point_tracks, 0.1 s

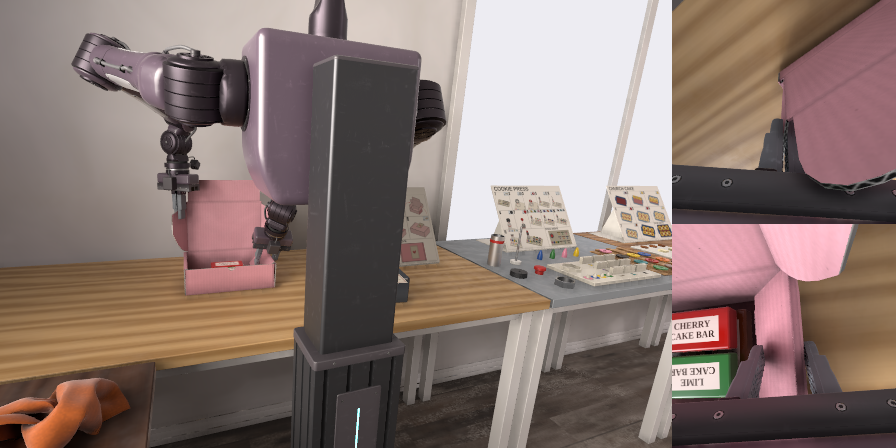R -221 115 1201, -34 73 59, 91 11 40, 39. L -460 -27 1139, -3 98 19, 95 9 -30, 2. Base. Camera 1261, 6 -97 -23
0: (273.4, 232.3, 1.130)
1: (254.4, 259.4, 1.190)
2: (273.0, 260.6, 1.213)
10: (176.9, 172.8, 1.115)
11: (182.0, 214.1, 1.135)
12: (175.8, 213.4, 1.142)
base: (0.000, 0.000, 0.000)

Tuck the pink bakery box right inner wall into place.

0: (270.8, 234.9, 1.126)
1: (254.8, 262.6, 1.189)
2: (271.8, 262.7, 1.209)
10: (176.9, 173.1, 1.116)
11: (182.3, 214.4, 1.135)
12: (176.7, 213.9, 1.142)
